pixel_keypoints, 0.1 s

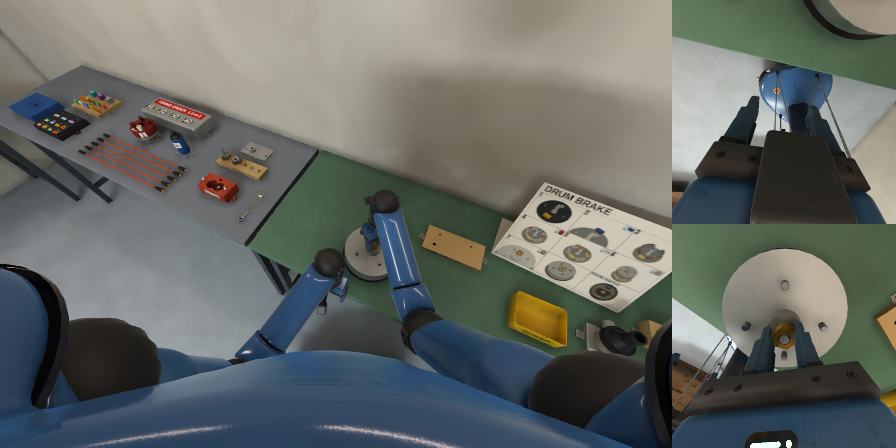R 127 65 856, -1 53 85, 87 -41 27, 29. L -15 215 801, 0 54 84, 91 35 -22, 68. Base. Camera 1747, 0 -53 -85

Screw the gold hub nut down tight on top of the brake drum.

R542499500528532500544522501 L494579500 B500500500
